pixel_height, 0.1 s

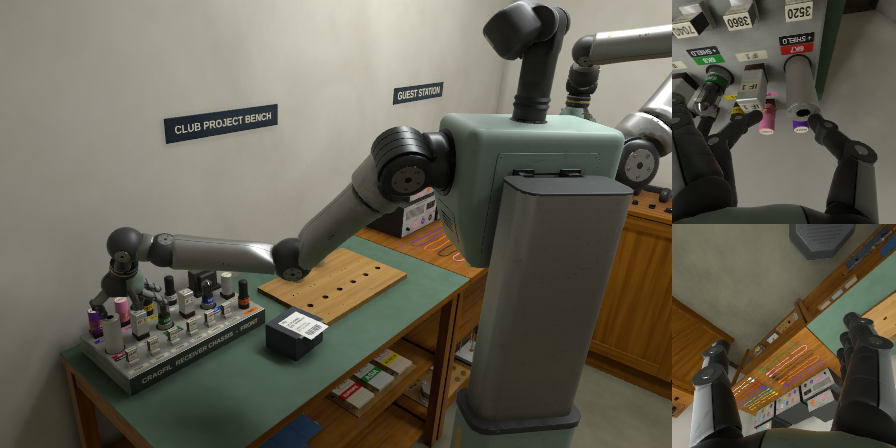R 659 346 1365, 0 100 0, -99 -1 -14, 126, tips 0 -75 145, 23 74 147, 0 74 147, -23 74 147. L -503 679 1043, -30 90 31, -78 -4 -62, 53, tips 0 38 144, 23 -102 129, 0 -33 147, -23 -101 131. Base. Camera 845, 1 38 92, 100 -4 0

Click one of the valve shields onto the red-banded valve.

R563157500500500500500 L123315144502500494485t500496501i500500500m500500500r500497497 B500500500
